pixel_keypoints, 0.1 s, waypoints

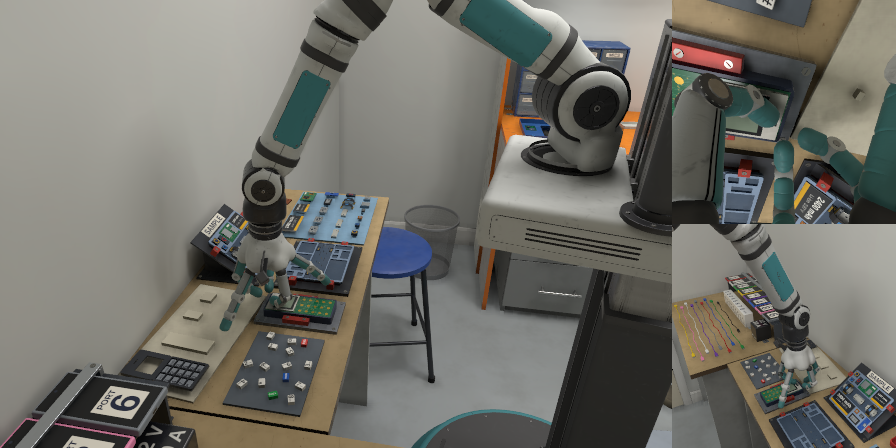R -131 143 1024, -3 86 51, -63 -41 66, 24, tips 0 -20 133, 113 -37 129, 12 16 132, -12 16 133, -112 -36 129. Base. Camera 637, 0 -88 -47

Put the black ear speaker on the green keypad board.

R431528495440615494426596497t500500500i500500499m500500500r499501500l501500501 B500500500
